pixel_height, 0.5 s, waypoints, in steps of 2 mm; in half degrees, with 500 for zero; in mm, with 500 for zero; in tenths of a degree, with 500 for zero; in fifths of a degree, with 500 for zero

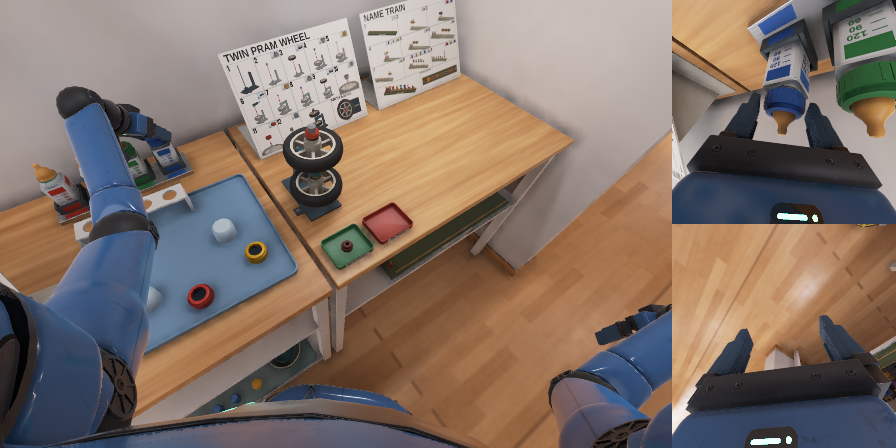R 679 736 183, 0 100 0, -99 0 12, 94. L -501 542 679, 6 80 60, -100 1 9, 64. Base. Head 7 55. Camera 1447, 0 82 57, 100 0 0

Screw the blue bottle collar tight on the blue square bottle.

R625340355 L153134453501413501500 B500500500
